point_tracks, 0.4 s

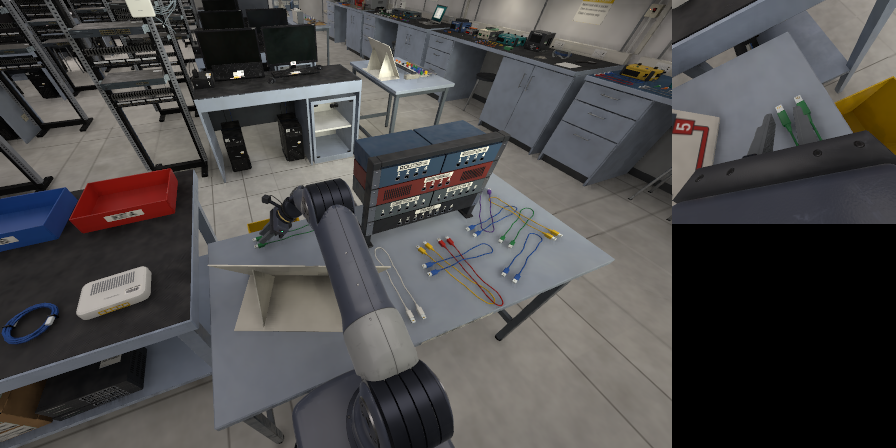R -267 46 950, -70 58 42, -18 -71 68, 29. Base. Head -20 45. Camera 753, 0 -71 -71
0: (282.2, 216.0, 0.900)
1: (262.0, 240.5, 0.933)
2: (262.2, 230.7, 0.967)
base: (0.000, 0.000, 0.000)
head: (-0.351, 0.785)

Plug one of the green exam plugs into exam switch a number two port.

0: (280.2, 219.1, 0.906)
1: (260.1, 243.3, 0.938)
2: (260.2, 233.4, 0.972)
